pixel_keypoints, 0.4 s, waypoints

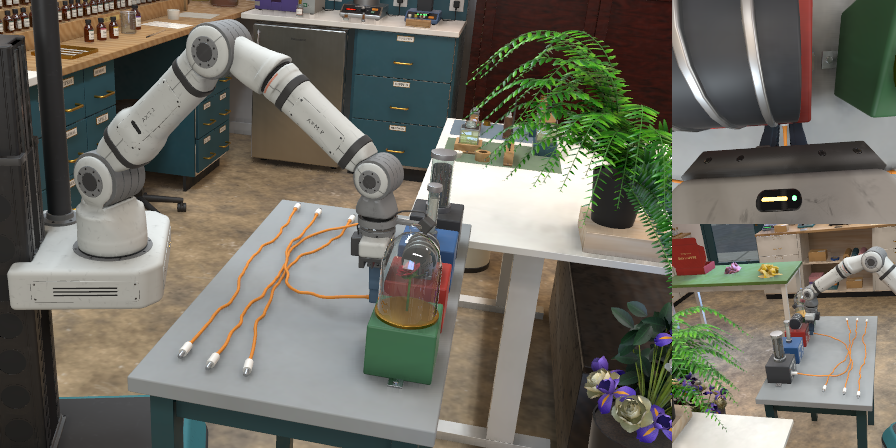R 73 126 1430, 0 93 36, -21 35 -91, 12. Camera 687, 6 -93 -37

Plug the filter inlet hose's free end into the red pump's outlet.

R538511501539594505534610496
